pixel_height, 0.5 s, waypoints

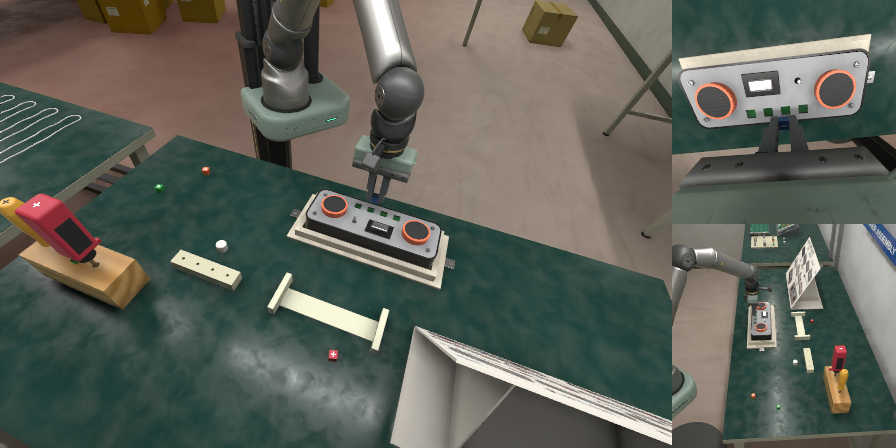R 115 453 478, 0 100 0, -93 0 37, 14. Base. Camera 550, 5 76 65, 100 -6 0

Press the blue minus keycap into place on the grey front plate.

R385205078500500499486 B500500500
